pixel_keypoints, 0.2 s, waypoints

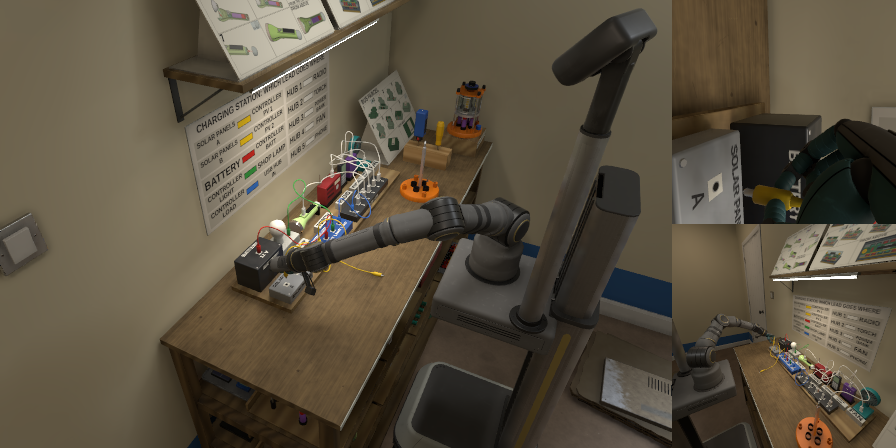R -146 133 1329, 5 27 96, -99 -10 8, 3, tips 14 26 91, 16 45 93, 5 37 53. Base. Camera 1002, 0 -80 -60

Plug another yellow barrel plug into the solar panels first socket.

R443567505452576506447575505t501507497i502492495m500500500 B500500500
